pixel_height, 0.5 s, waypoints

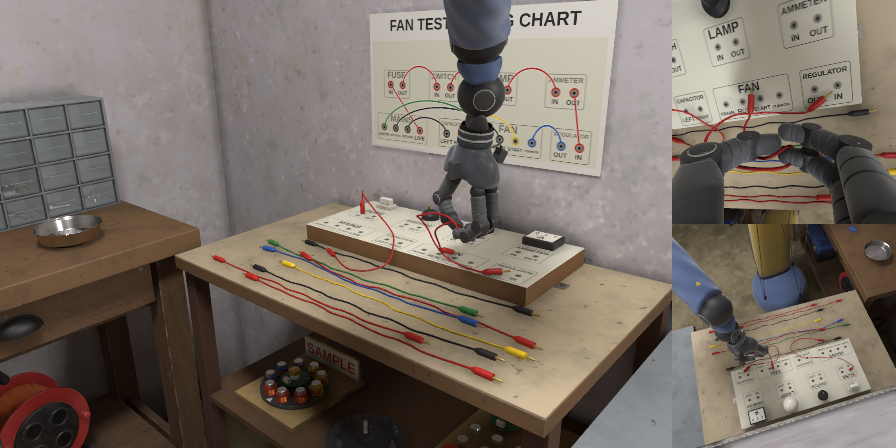R 219 377 1030, -6 99 16, 52 17 -84, 0, tips 0 -15 159, 15 2 160, -15 4 160. Base. Camera 496, -1 32 95, 100 4 0

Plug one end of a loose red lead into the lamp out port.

R471213147537569535500t500500500i500501500m500500499 B500500500
